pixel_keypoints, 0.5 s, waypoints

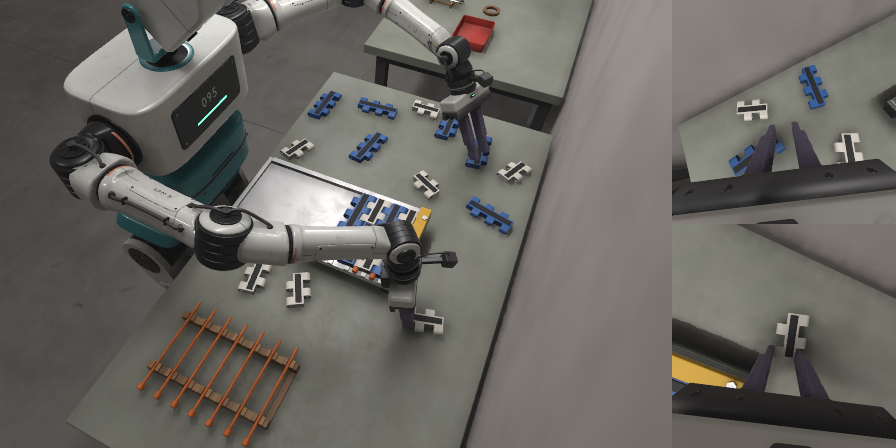R 157 191 1051, 17 62 77, -18 79 -59, 38. L 365 -186 1248, 36 82 46, -74 55 -40, 29. Base. Camera 1827, 0 -59 -80

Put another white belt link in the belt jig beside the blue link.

R568587500573616497570645503 L650330521652400522663387521 B500500500
